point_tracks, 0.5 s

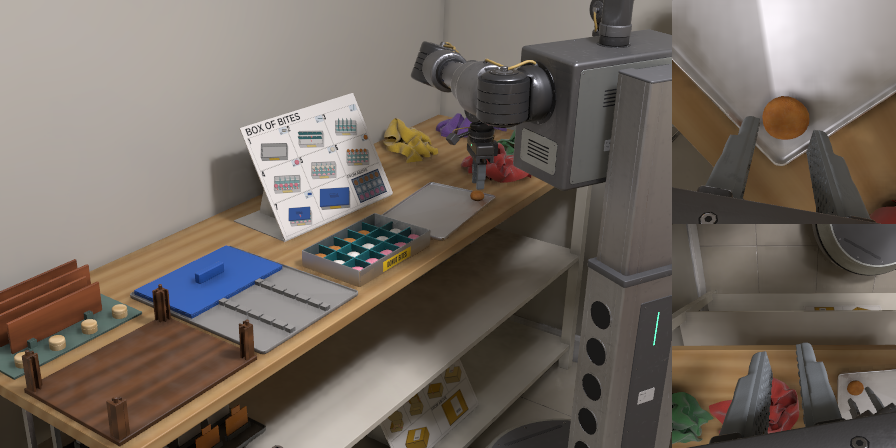R 684 -349 2441, 0 91 41, -42 37 -83, 20. L 386 -115 2558, 1 92 40, -10 -40 91, 37. Camera 991, -1 -91 -41
0: (604.2, 42.4, 2.392)
1: (600.3, 86.4, 2.458)
2: (597.3, 90.3, 2.425)
10: (479.7, 138.8, 2.510)
11: (474.8, 177.1, 2.584)
12: (479.8, 184.6, 2.532)

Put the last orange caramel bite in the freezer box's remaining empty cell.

0: (603.9, 42.4, 2.391)
1: (599.9, 86.3, 2.457)
2: (597.0, 90.2, 2.424)
10: (479.5, 140.6, 2.512)
11: (474.6, 178.7, 2.587)
12: (479.6, 186.4, 2.535)
